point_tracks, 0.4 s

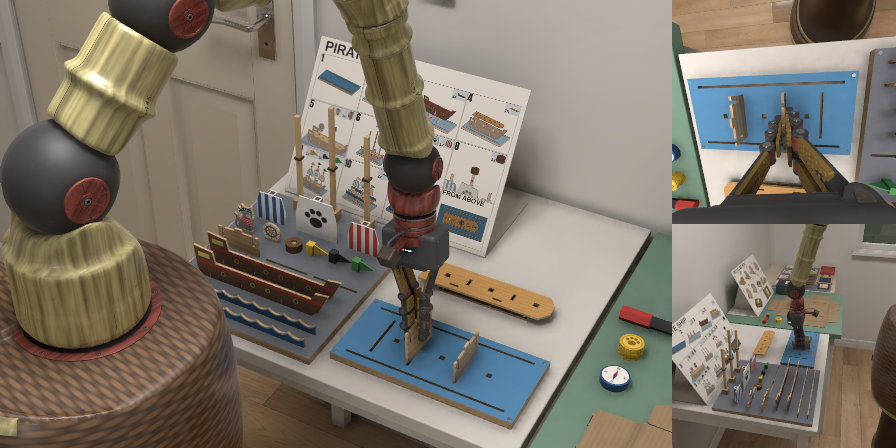R 129 162 1743, 6 89 45, -86 -18 48, 3. Base. Camera 1207, -2 -81 -59
0: (415.3, 259.4, 1.689)
1: (424.2, 328.7, 1.737)
2: (411.0, 325.3, 1.749)
base: (0.000, 0.000, 0.000)

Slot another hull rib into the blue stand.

0: (414.6, 260.5, 1.691)
1: (421.4, 329.3, 1.741)
2: (409.9, 326.1, 1.751)
